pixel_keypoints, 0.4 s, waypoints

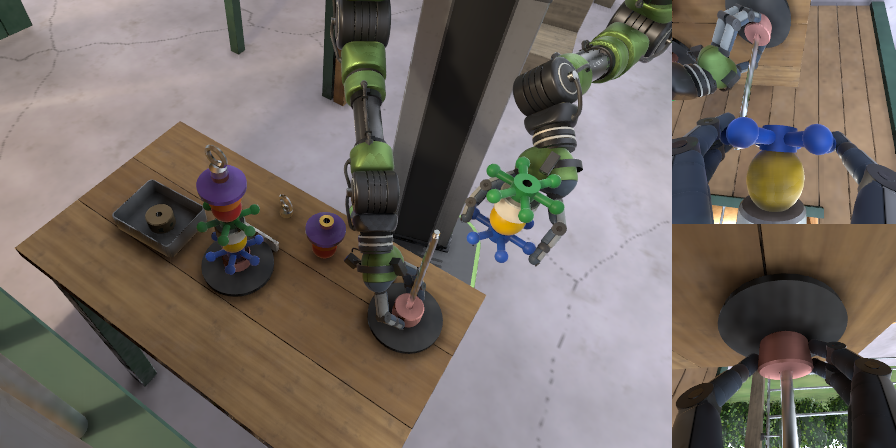R 131 156 925, 45 73 52, 50 -69 53, 50, tips 0 -33 145, 12 34 146, -12 33 146. L 253 15 754, -56 83 6, 77 54 -34, 100, tips 0 58 146, 12 -60 147, -12 -58 147. Base. Camera 880, 5 -58 -81

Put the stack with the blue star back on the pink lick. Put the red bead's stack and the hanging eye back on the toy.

R537543485554637482573586489t500493500i500507500m500507500 L662384438662521440593476421t500475500i500524502m500516501 B500500500
